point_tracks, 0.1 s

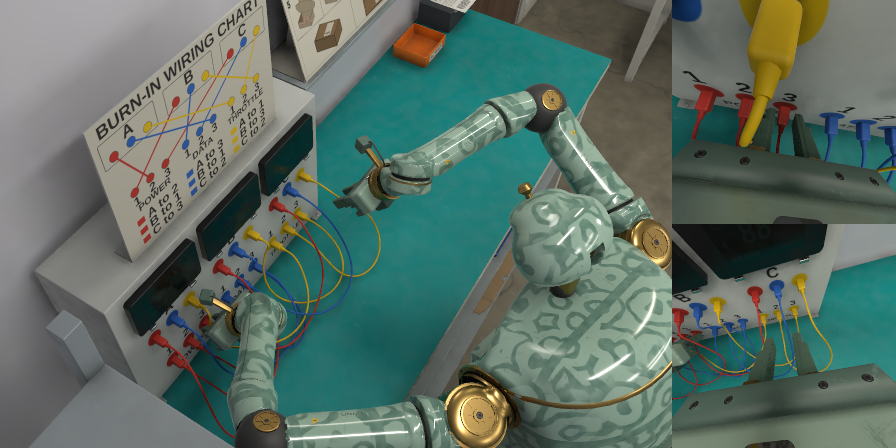R 17 -54 1461, -56 17 81, 55 -66 52, 25. L -251 205 1475, -56 18 81, 54 -66 52, 25. Base. Camera 1369, 0 -62 -78
0: (379.8, 183.6, 1.364)
1: (337.5, 203.6, 1.450)
2: (349.4, 189.4, 1.473)
10: (238.5, 319.5, 1.378)
11: (218.8, 315.6, 1.487)
12: (205.0, 331.7, 1.464)
base: (0.000, 0.000, 0.000)

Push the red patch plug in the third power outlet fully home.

10: (238.7, 319.6, 1.377)
11: (218.9, 315.6, 1.485)
12: (205.1, 331.7, 1.462)
